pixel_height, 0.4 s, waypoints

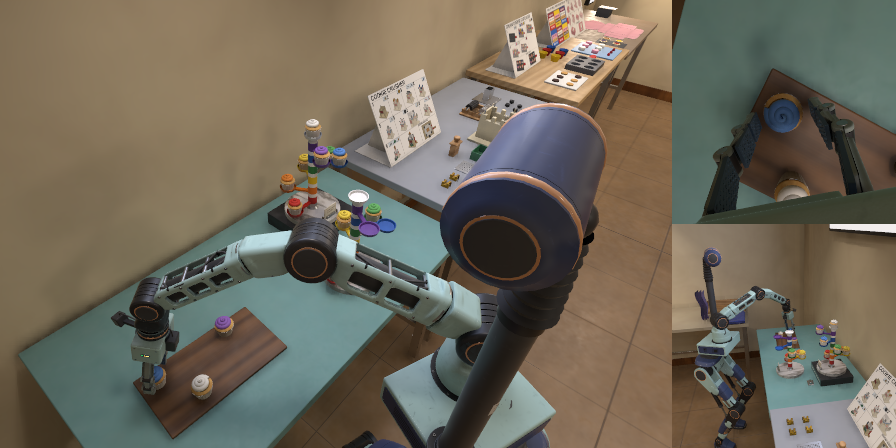R -395 939 541, -20 98 1, 2 0 100, 66. Base. Camera 996, 3 64 76, 100 -4 0

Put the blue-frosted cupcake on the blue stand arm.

R155373049500500501500 B500500500
